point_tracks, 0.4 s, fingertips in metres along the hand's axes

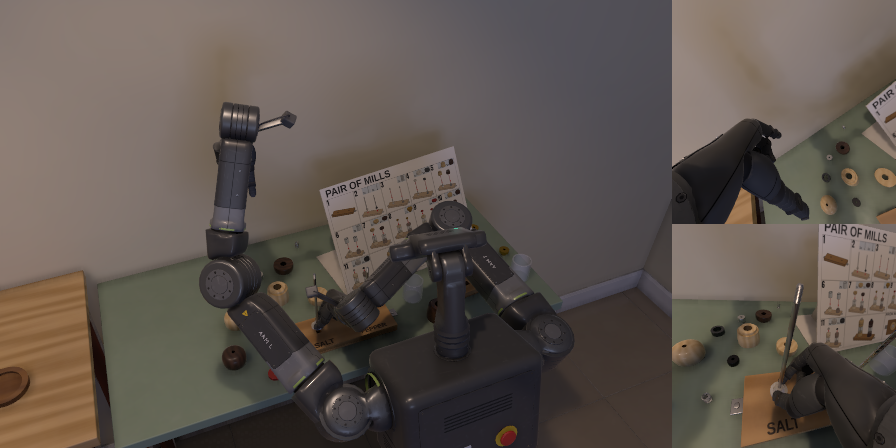R -42 237 1471, -46 65 61, 13 -63 77, 4, tips 15 34 124, 16 60 126, 6 45 63, -10 43 56, -22 42 51. L -200 -104 1335, 2 78 63, 36 58 -73, 72, tips 15 12 123, 16 -105 124, 6 -44 74, -10 -40 66, -21 -39 60. Base. Camera 1164, -2 -78 -63
0: (340.6, 291.6, 1.399)
1: (317.1, 323.9, 1.462)
2: (318.5, 316.6, 1.481)
3 thumb: (0.015, 0.034, 0.124)
4 index: (0.016, 0.060, 0.126)
5 middle: (0.006, 0.045, 0.063)
6 ring: (-0.010, 0.043, 0.056)
7 little: (-0.022, 0.042, 0.051)
10: (237.7, 128.6, 1.259)
11: (249.8, 187.2, 1.301)
12: (239.3, 165.5, 1.368)
13 thumb: (0.015, 0.012, 0.123)
14 index: (0.016, -0.105, 0.124)
15 middle: (0.006, -0.044, 0.074)
16 ring: (-0.010, -0.040, 0.066)
17 little: (-0.021, -0.039, 0.060)
base: (0.000, 0.000, 0.000)

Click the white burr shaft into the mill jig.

0: (341.3, 293.7, 1.397)
1: (317.7, 324.1, 1.465)
2: (318.9, 317.8, 1.480)
3 thumb: (0.016, 0.048, 0.120)
4 index: (0.018, 0.044, 0.120)
10: (237.8, 128.6, 1.259)
11: (249.8, 187.2, 1.301)
12: (239.3, 165.4, 1.368)
14 index: (0.016, -0.106, 0.124)
17 little: (-0.022, -0.038, 0.061)
